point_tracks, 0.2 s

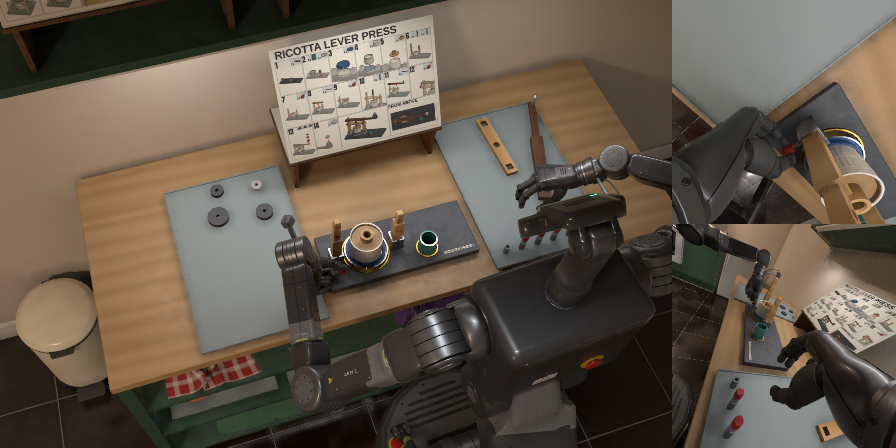R 482 -48 1850, -37 57 73, -93 -27 -25, 37, tips 15 21 125, 24 72 125, 6 72 125, -10 40 66, -22 39 59. L 9 116 1859, 81 2 59, 49 -56 -66, 4, tips 16 -33 124, 16 -59 125, 6 -45 63, -10 -43 56, -22 -42 51. Base. Camera 1708, 1 -51 -86
0: (559.0, 173.3, 1.762)
1: (540.3, 206.7, 1.857)
2: (520.5, 200.2, 1.843)
3: (0.015, 0.021, 0.125)
4: (0.024, 0.072, 0.125)
5: (0.006, 0.072, 0.125)
6: (-0.010, 0.040, 0.066)
7: (-0.022, 0.039, 0.059)
10: (298.0, 270.7, 1.789)
11: (341.0, 267.3, 1.852)
12: (336.2, 272.3, 1.867)
13: (0.016, -0.033, 0.124)
14: (0.016, -0.059, 0.125)
15: (0.006, -0.045, 0.063)
16: (-0.010, -0.043, 0.056)
17: (-0.022, -0.042, 0.051)
base: (0.000, 0.000, 0.000)

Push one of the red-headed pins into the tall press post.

0: (559.0, 173.3, 1.762)
1: (540.3, 206.7, 1.857)
2: (520.4, 200.2, 1.843)
10: (297.8, 268.8, 1.792)
11: (340.3, 265.8, 1.856)
12: (336.3, 270.0, 1.869)
13: (0.017, -0.044, 0.121)
14: (0.018, -0.048, 0.121)
17: (-0.021, -0.042, 0.051)
